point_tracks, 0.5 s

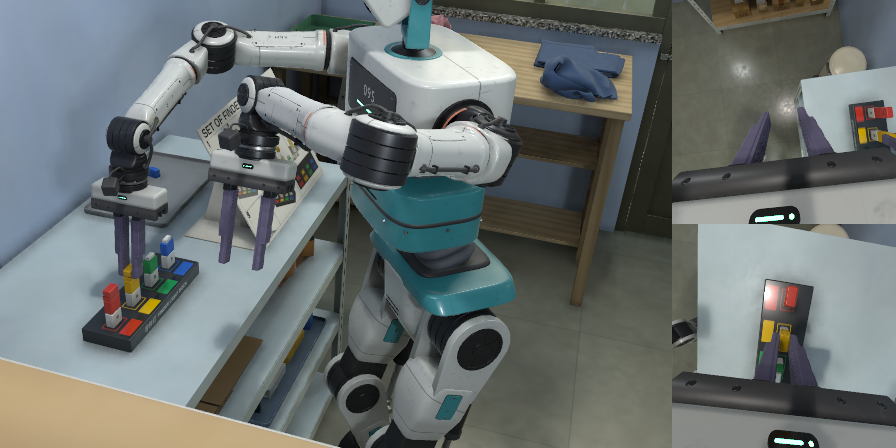R -382 84 1528, -8 92 39, -95 -19 24, 16. L -151 55 1313, -15 97 19, -95 -19 23, 46. Base. Camera 962, 4 -86 -50
0: (128.7, 208.5, 1.482)
1: (138.3, 270.2, 1.524)
2: (121.0, 266.3, 1.533)
10: (250.0, 183.9, 1.291)
11: (221.5, 253.5, 1.321)
12: (259.7, 261.6, 1.306)
base: (0.000, 0.000, 0.000)

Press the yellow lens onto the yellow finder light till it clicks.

0: (128.9, 209.0, 1.482)
1: (143.0, 271.6, 1.522)
2: (116.5, 265.7, 1.535)
10: (249.8, 183.8, 1.291)
11: (221.3, 253.4, 1.321)
12: (259.5, 261.6, 1.305)
